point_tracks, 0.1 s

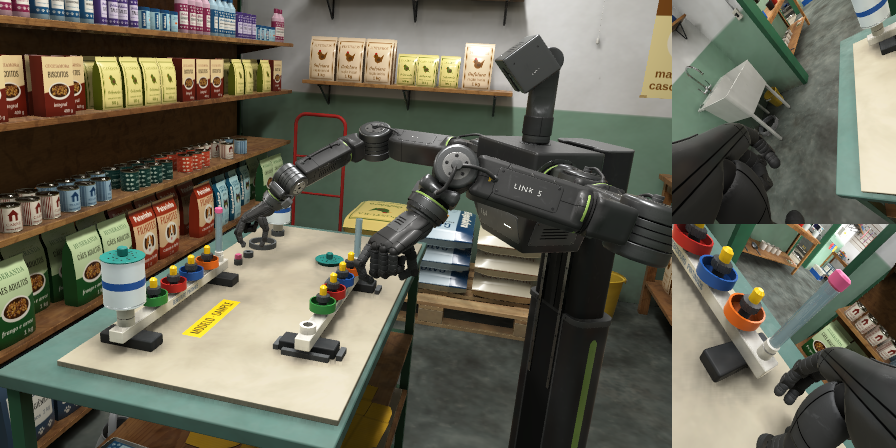R -225 51 1580, -6 96 27, -100 -4 -8, 36, tips 13 15 104, 20 63 105, 6 63 105, -9 33 55, -18 33 50. L 78 91 905, -5 96 28, 91 -7 41, 28, tips 13 -11 90, 13 -67 92, 5 -37 62, -9 -34 55, -18 -33 50. Base. Camera 598, 5 -96 -28
0: (252.5, 198.7, 1.548)
1: (262.0, 242.4, 1.582)
2: (241.1, 241.6, 1.578)
3: (0.013, 0.015, 0.104)
4: (0.020, 0.063, 0.105)
5: (0.006, 0.063, 0.105)
6: (-0.009, 0.033, 0.055)
7: (-0.018, 0.033, 0.050)
10: (391.0, 207.1, 0.871)
11: (398.7, 280.3, 0.915)
12: (371.4, 283.9, 0.895)
13: (0.013, -0.011, 0.090)
14: (0.013, -0.067, 0.092)
15: (0.005, -0.037, 0.062)
16: (-0.009, -0.034, 0.055)
17: (-0.018, -0.033, 0.050)
base: (0.000, 0.000, 0.000)

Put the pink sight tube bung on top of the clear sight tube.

0: (241.2, 197.9, 1.599)
1: (250.4, 240.4, 1.632)
2: (230.4, 239.1, 1.632)
3: (0.013, 0.014, 0.104)
10: (390.9, 207.2, 0.871)
11: (398.8, 280.4, 0.915)
12: (371.3, 284.0, 0.895)
13: (0.012, -0.011, 0.090)
14: (0.013, -0.068, 0.092)
17: (-0.018, -0.033, 0.049)
